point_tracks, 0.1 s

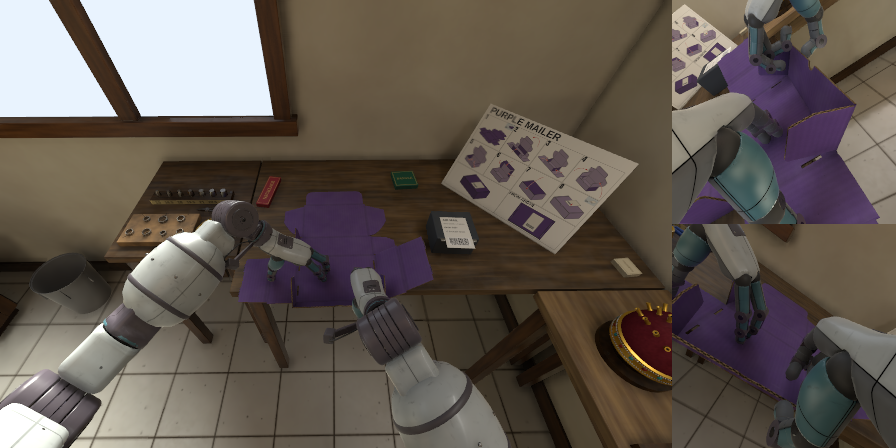R 61 194 734, 0 52 85, -3 -85 52, 17, tips 24 33 132, 25 86 135, 8 54 93. L -107 144 816, 1 65 76, -100 4 -1, 119, tips 21 14 151, 30 -130 153, 5 -133 154. Base. Head 0 49. Camera 728, 0 -66 -75
0: (363.6, 283.9, 0.632)
1: (360.0, 308.0, 0.724)
2: (358.9, 293.4, 0.744)
3: (0.024, 0.033, 0.132)
4: (0.025, 0.086, 0.135)
5: (0.008, 0.054, 0.093)
10: (290.9, 249.5, 0.725)
11: (271.4, 275.6, 0.816)
12: (321.5, 273.8, 0.817)
13: (0.021, 0.014, 0.151)
14: (0.030, -0.130, 0.153)
15: (0.005, -0.133, 0.154)
base: (0.000, 0.000, 0.000)
head: (-0.001, 0.849)

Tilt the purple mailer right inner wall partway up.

0: (366.8, 270.5, 0.615)
1: (363.1, 297.8, 0.706)
2: (360.2, 283.9, 0.725)
10: (292.4, 251.4, 0.732)
11: (272.5, 277.0, 0.819)
12: (319.2, 276.5, 0.824)
13: (0.022, 0.013, 0.152)
15: (0.007, -0.123, 0.156)
